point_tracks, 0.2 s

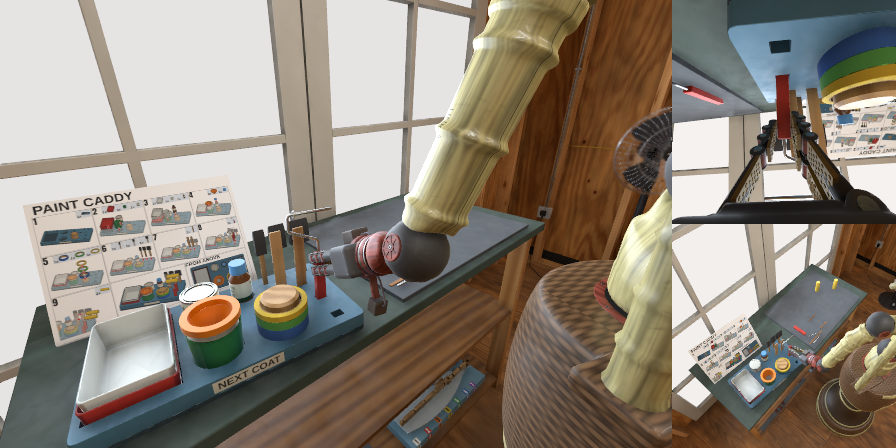R -27 79 626, -46 17 87, -85 18 -49, 21. Base. Camera 1278, -4 -93 -38
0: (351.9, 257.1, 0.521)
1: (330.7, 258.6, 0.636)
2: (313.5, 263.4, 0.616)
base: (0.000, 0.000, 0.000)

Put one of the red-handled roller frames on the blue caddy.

0: (351.9, 262.9, 0.517)
1: (326.3, 261.9, 0.627)
2: (317.9, 264.6, 0.618)
